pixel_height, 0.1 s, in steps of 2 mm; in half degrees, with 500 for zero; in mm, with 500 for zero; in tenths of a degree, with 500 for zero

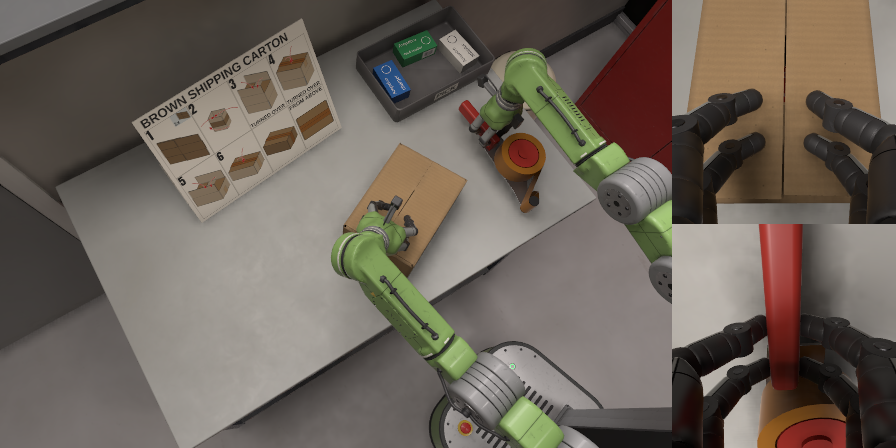R 388 1166 642, -1 100 1, 82 0 58, 15, tips 19 -16 144, 18 16 145, -18 16 145, -18 -16 145. L 141 1095 390, 35 77 54, 84 1 -55, 30, tips 18 23 147, 18 -23 147, -18 -22 146, -18 24 147. Base. Camera 2076, 2 94 33, 100 -2 0

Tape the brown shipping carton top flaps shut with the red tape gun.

R491120476508505522485t500519491i500470483m500470484r500531483 L393221487500500500499t500500500i500500500m500502500r500500501 B500500500
